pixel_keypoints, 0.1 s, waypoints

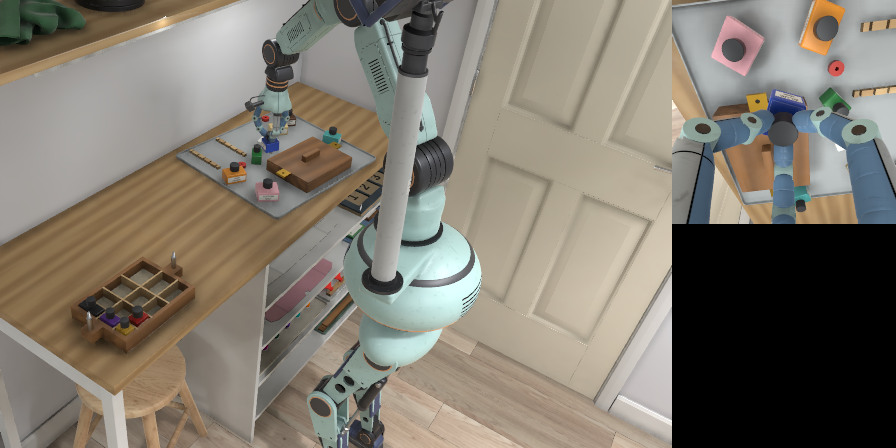R -184 -254 1865, -17 76 63, -26 -65 72, 19, tips 0 -18 145, 15 8 144, -16 9 145. Base. Camera 1115, 13 -79 -60

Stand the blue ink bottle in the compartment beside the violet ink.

R421328461420389465416382459t500515493i481490488m520489488 B499500500
